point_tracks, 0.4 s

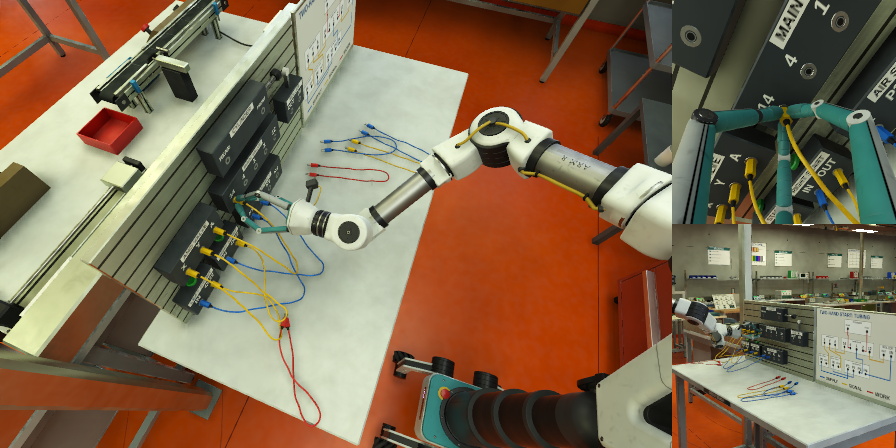R -232 -56 810, -92 -25 28, 11 52 84, 6, tips 0 -7 197, 8 5 197, -9 6 197. Base. Camera 899, 2 -49 -87
0: (283.1, 212.1, 0.776)
1: (237.6, 196.8, 0.799)
2: (241.4, 203.0, 0.821)
3: (0.000, -0.007, 0.197)
4: (0.008, 0.005, 0.197)
5: (-0.009, 0.006, 0.197)
base: (0.000, 0.000, 0.000)

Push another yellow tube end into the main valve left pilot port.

0: (281.0, 211.4, 0.777)
1: (234.3, 193.7, 0.792)
2: (240.8, 204.4, 0.829)
3: (0.000, 0.013, 0.188)
4: (-0.020, -0.012, 0.183)
5: (0.018, -0.011, 0.184)
